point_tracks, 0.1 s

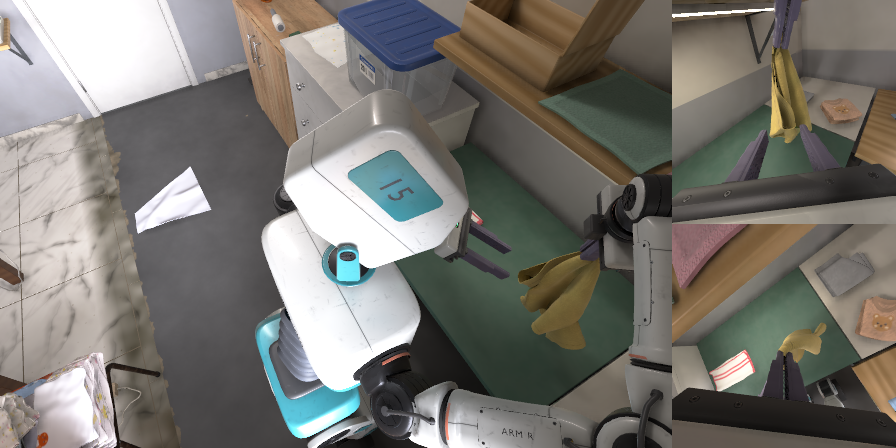R 481 54 699, 27 33 90, -17 94 -29, 4. L 380 84 839, 85 49 19, -32 77 -54, 59. Base. Camera 1452, -4 -58 -81
0: (614.2, 231.8, 0.591)
1: (587.9, 245.4, 0.702)
2: (588.4, 257.3, 0.696)
10: (460.2, 234.6, 0.816)
11: (500.4, 274.7, 0.817)
12: (503.1, 246.0, 0.860)
base: (0.000, 0.000, 0.000)

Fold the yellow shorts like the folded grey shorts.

0: (614.1, 231.8, 0.590)
1: (587.9, 244.7, 0.703)
2: (588.4, 257.9, 0.695)
10: (461.4, 239.6, 0.815)
11: (502.1, 279.1, 0.817)
12: (504.1, 250.0, 0.860)
